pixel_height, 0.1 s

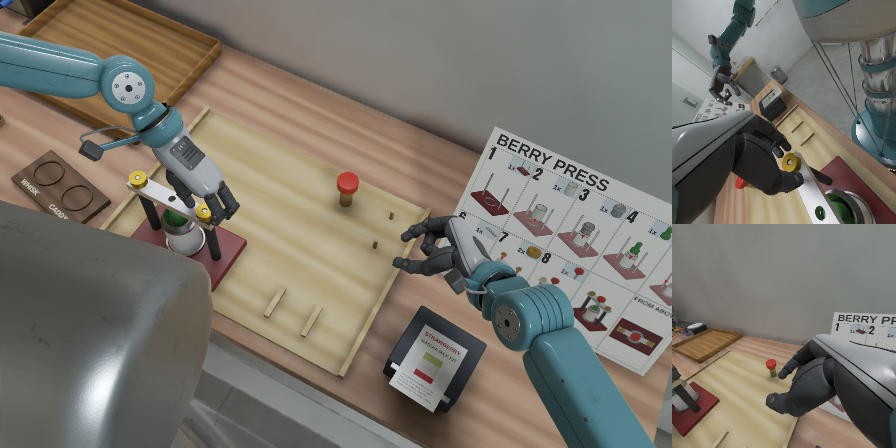R 137 735 402, -71 67 23, 31 0 95, 15, tips 15 25 125, 15 68 126, 7 44 74. L -162 778 487, -1 100 0, -86 -1 50, 34, tips 15 -22 125, 21 -71 125, 4 -72 125. Camera 960, 4 86 51, 100 -5 0

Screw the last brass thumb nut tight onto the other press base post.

R405248225500500500501t500500500i500500500m499500500 L203208183500464500501t500501500i500499500m500500500
